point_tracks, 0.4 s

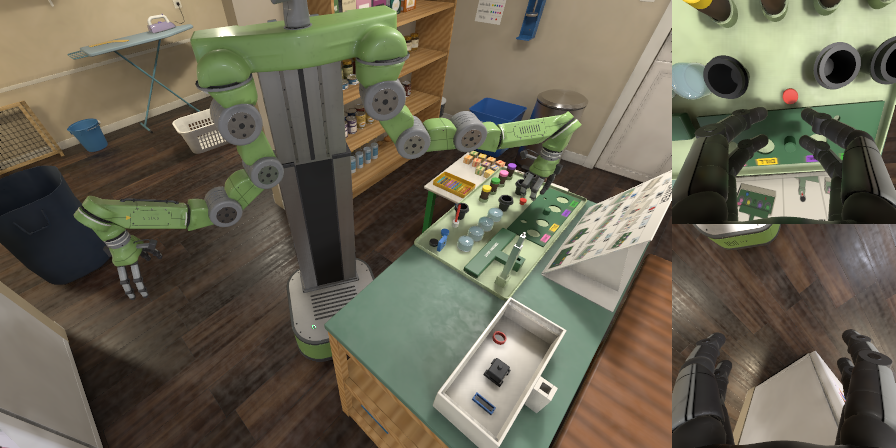R -583 156 985, 8 72 69, 12 68 -73, 126, tips 18 -74 147, 18 74 147, -18 74 147, -18 -74 147. L 719 -117 1166, 7 73 68, 81 -44 39, 37, tips 18 26 146, 18 -26 146, -18 -27 147, -18 27 146. Base. Camera 853, -8 -72 -69
0: (124.5, 247.5, 0.902)
1: (152.2, 255.8, 1.038)
2: (137.3, 293.6, 0.932)
3: (0.018, -0.074, 0.147)
4: (0.018, 0.074, 0.147)
5: (-0.018, 0.074, 0.147)
6: (-0.018, -0.074, 0.147)
10: (545.1, 162.8, 1.084)
11: (537.0, 187.9, 1.177)
12: (528.0, 194.1, 1.155)
13: (0.018, 0.026, 0.146)
14: (0.018, -0.026, 0.146)
15: (-0.018, -0.027, 0.147)
16: (-0.018, 0.027, 0.146)
base: (0.000, 0.000, 0.000)

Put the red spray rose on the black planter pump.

0: (124.4, 247.6, 0.902)
1: (152.1, 256.0, 1.038)
2: (137.2, 293.7, 0.931)
10: (541.6, 167.6, 1.110)
11: (534.5, 191.8, 1.203)
12: (524.9, 197.8, 1.183)
14: (0.018, -0.027, 0.146)
